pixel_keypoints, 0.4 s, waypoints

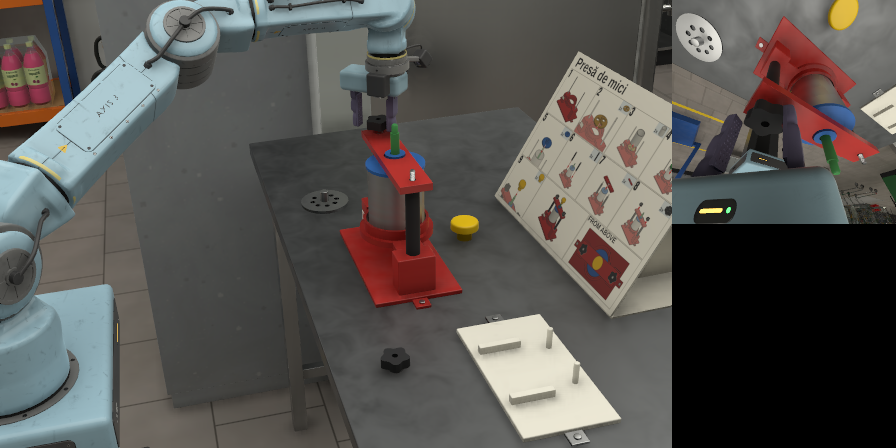R 85 -165 1416, 5 88 48, 87 20 -45, 50. Base. Camera 736, -5 -88 -47

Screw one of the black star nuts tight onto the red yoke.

R552241501533344497574349505
